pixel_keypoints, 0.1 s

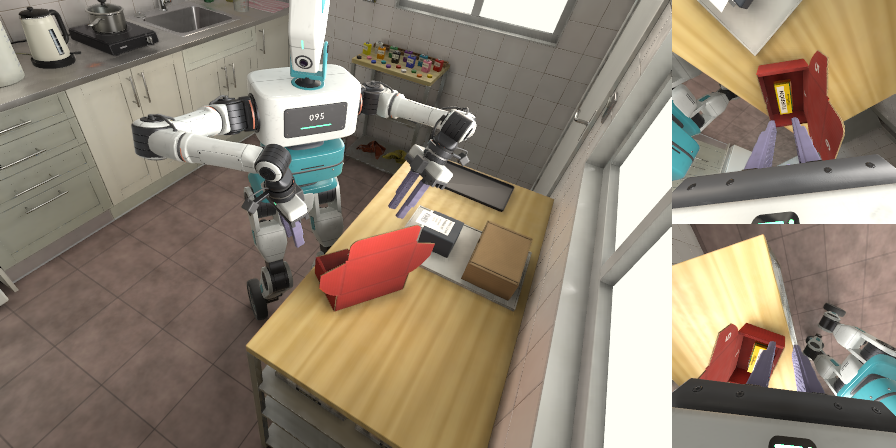R -107 33 991, 9 62 78, -60 -60 54, 32. L 168 -41 1036, -48 75 46, 40 65 -64, 30. Base. Camera 932, 8 -72 -69

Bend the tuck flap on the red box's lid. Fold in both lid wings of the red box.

R459493450476547454466526457 L605411477579473466569455467 B500500500
